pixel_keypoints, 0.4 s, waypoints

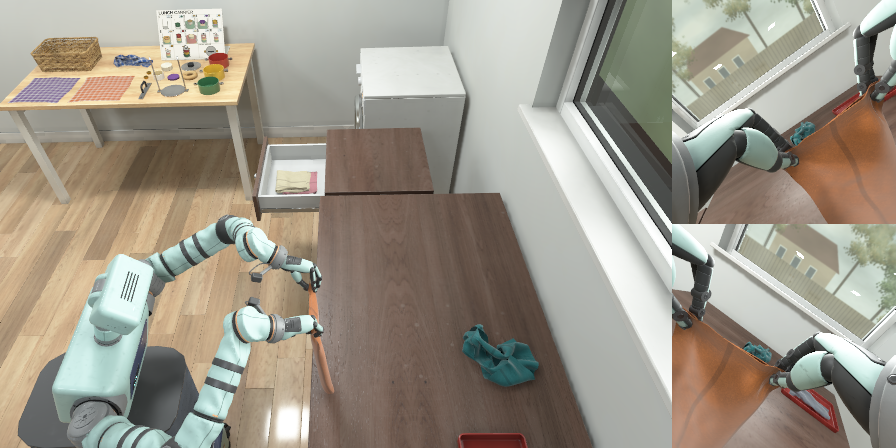R -54 265 1189, 35 45 82, 93 -30 -23, 0, tips 14 34 105, 20 44 106, 3 41 105. L -60 174 1286, 37 81 45, -93 30 23, 0, tips 11 -30 105, 14 -41 105, 4 -41 106. Base. Camera 2169, -3 -72 -70

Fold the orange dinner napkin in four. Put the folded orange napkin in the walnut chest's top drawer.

R457637500474660500481657500t500517493i497488495m500495497 L459543500472598501482593499t503482494i502510496m500505497 B498551500
